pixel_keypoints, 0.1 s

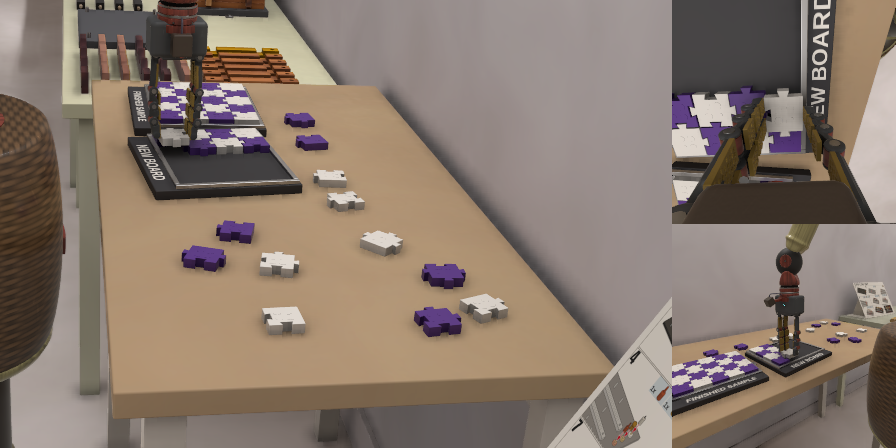R -270 -165 1864, -9 92 39, -94 5 -34, 44. Base. Camera 659, 9 -92 -39

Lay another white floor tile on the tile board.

R340248500356352500321352501 B500500500
